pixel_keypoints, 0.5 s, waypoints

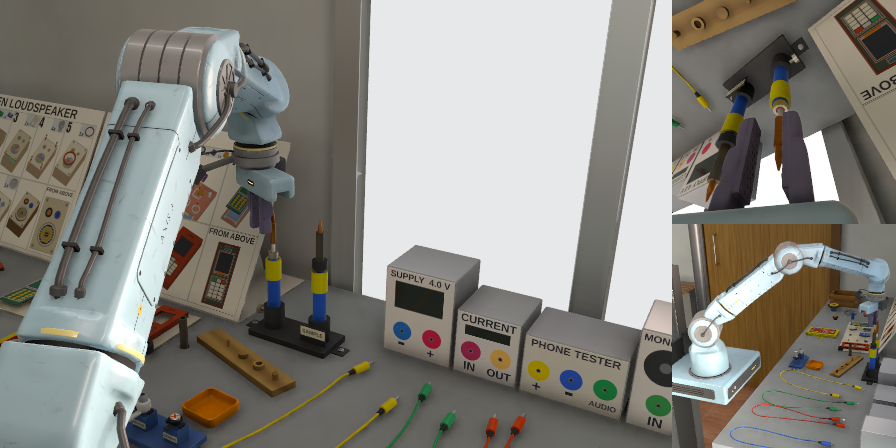R -119 -6 1093, -1 94 35, -56 -30 77, 20. Camera 568, 2 -94 -35

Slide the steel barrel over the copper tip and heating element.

R361432489370554487359539490
